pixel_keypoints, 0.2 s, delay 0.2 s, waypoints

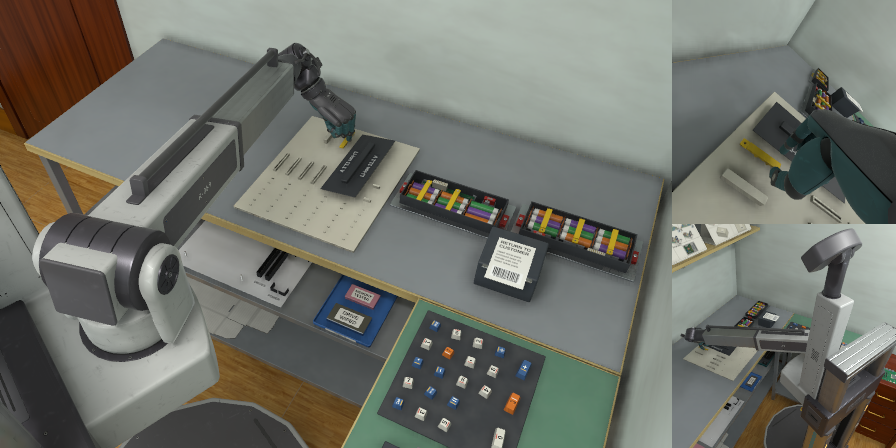R 15 -228 1555, 6 68 73, 90 29 -33, 7, tips 15 29 122, 15 67 123, 6 36 87, -9 31 78, -18 32 70. Base. Camera 1030, -2 -68 -73

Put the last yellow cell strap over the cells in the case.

R506318513504373511512376513t500506500i501495499m501500499r500500500l500500501 B500500500
